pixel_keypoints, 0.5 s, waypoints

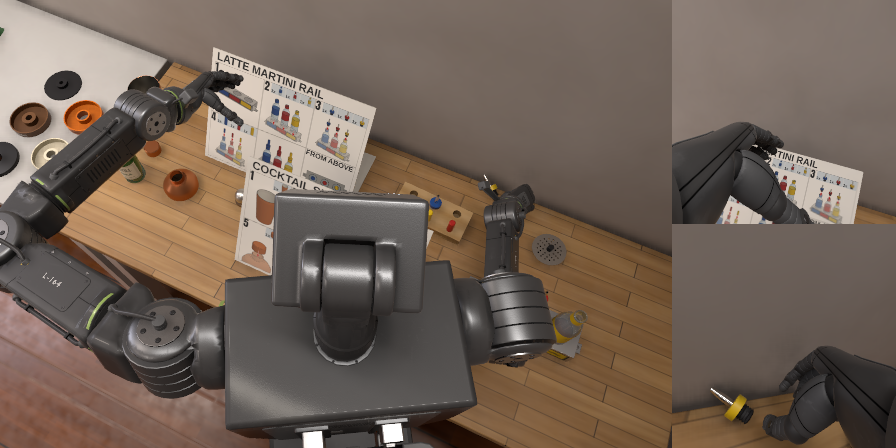R 425 -71 1329, -8 -3 100, 90 -44 6, 19, tips 13 17 104, 13 61 106, 5 37 62, -8 33 55, -18 33 50. L -188 -237 1029, 77 20 61, 10 90 -42, 81, tips 13 10 103, 18 -89 104, 3 -90 105, -11 -90 102, -23 -88 86. Base. Camera 1243, 0 -42 -91

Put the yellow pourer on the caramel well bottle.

R678452538650460535666448535t500499500i500500500m500500499r500500500l500500500 L343280500402346500401283500t500500500l499500500 B500500500
